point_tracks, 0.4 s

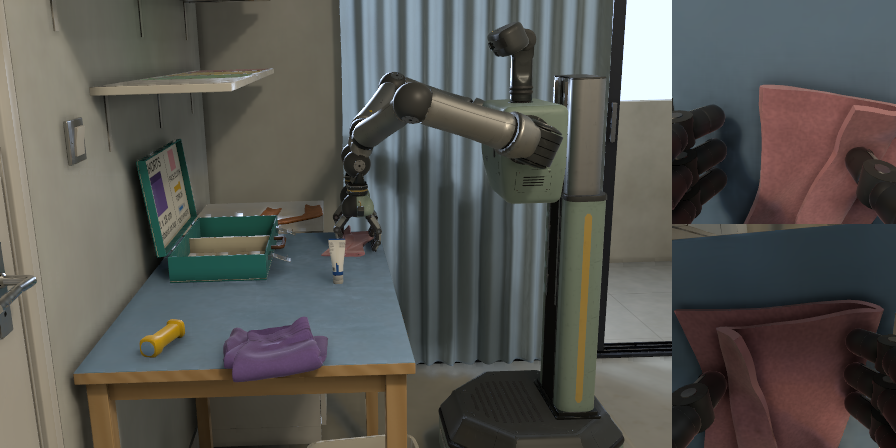R 62 21 2187, 4 97 24, 100 -4 0, 75, tips 0 -46 145, 23 46 146, 0 46 146, -23 47 146. L 64 58 2031, 2 97 24, -100 2 1, 76, tips 0 49 145, 23 -45 146, 0 -44 146, -23 -45 147. Base. Camera 1352, -3 -97 -24
0: (353.8, 191.6, 2.159)
1: (339.7, 230.2, 2.187)
2: (370.2, 229.0, 2.187)
3: (0.000, -0.046, 0.145)
4: (0.023, 0.046, 0.146)
5: (0.000, 0.046, 0.146)
6: (-0.023, 0.047, 0.146)
10: (356.6, 202.5, 2.003)
11: (340.6, 243.6, 2.031)
12: (373.8, 242.9, 2.031)
13: (0.000, 0.049, 0.145)
14: (0.023, -0.045, 0.146)
15: (0.000, -0.044, 0.146)
16: (-0.023, -0.045, 0.147)
base: (0.000, 0.000, 0.000)

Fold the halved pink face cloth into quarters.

0: (353.4, 187.4, 2.155)
1: (339.6, 226.0, 2.183)
2: (369.3, 225.0, 2.183)
3: (0.000, -0.044, 0.145)
4: (0.023, 0.047, 0.146)
5: (0.000, 0.044, 0.147)
6: (-0.023, 0.046, 0.146)
10: (356.1, 200.1, 2.001)
11: (341.3, 241.2, 2.029)
12: (372.3, 240.5, 2.029)
13: (0.000, 0.043, 0.145)
14: (0.023, -0.042, 0.146)
15: (0.000, -0.042, 0.146)
16: (-0.023, -0.042, 0.147)
